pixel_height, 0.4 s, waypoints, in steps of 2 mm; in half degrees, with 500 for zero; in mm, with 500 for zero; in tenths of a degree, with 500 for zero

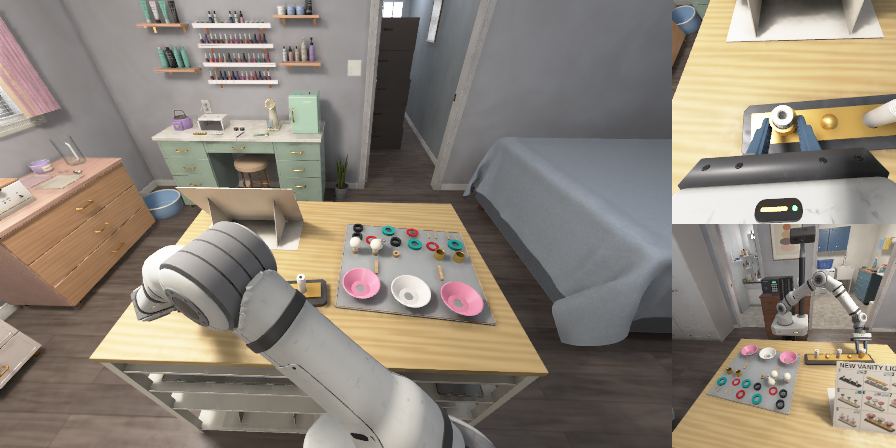R -394 628 458, -3 75 67, 100 -1 6, 35. Base. Camera 1514, 0 63 78, 100 0 0

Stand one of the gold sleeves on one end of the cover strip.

R206293433500500500495 B500500500
